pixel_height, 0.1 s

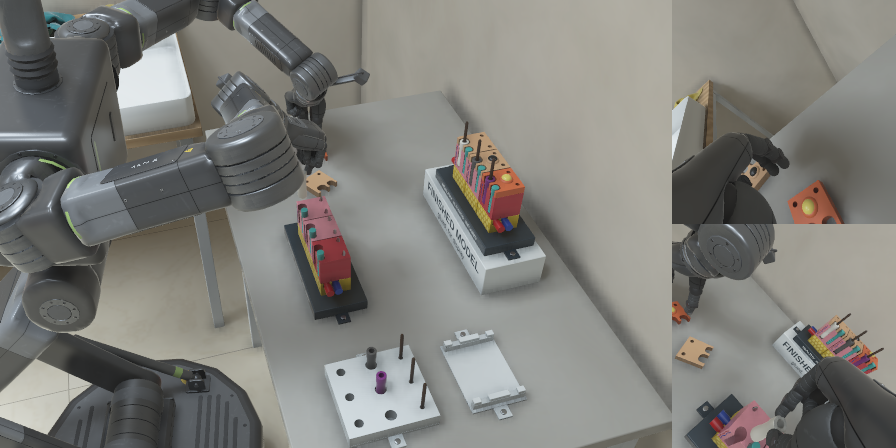R -70 839 1050, 2 100 0, 85 -2 52, 4, tips 16 33 124, 16 60 126, 7 45 63, -10 42 56, -22 42 51. L -60 963 1356, 0 100 -1, 23 0 -97, 72, tips 15 -3 124, 24 -90 126, 7 -90 125, -10 -40 66, -22 -39 59. Base. Camera 1037, -1 68 73, 100 1 0

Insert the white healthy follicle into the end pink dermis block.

R300176179500500500496t501511497i501490496m500500500r500500500l501500501 L312127074500500500500t500500500i500500500m500500500r500500500l500500499 B500500500
